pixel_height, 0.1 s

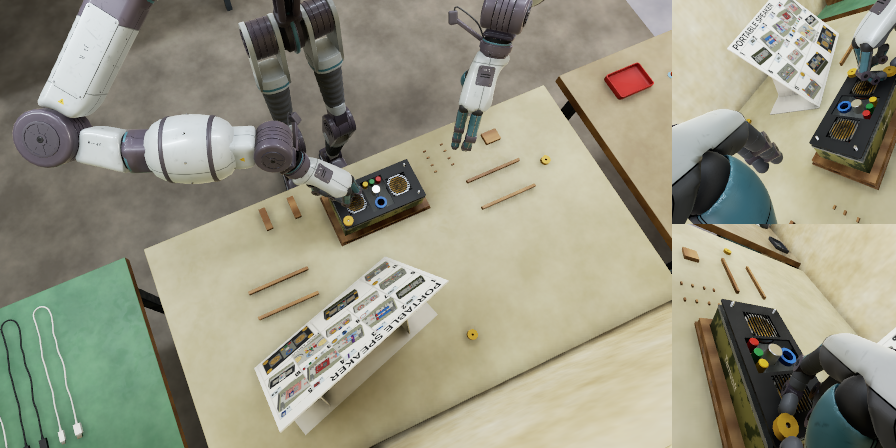R -15 1113 436, 5 100 -3, 93 -6 -36, 6, tips 17 38 133, 32 75 136, 9 55 90. L 287 993 587, 1 100 0, 19 0 98, 119, tips 21 14 152, 29 -129 154, 6 -130 155. Base. Camera 1185, -1 95 31, 100 1 0

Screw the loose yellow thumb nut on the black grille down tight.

R334195072500500500494t507503499i497497498m500500500 L462116192t500500500i500500500m500500500 B500500500
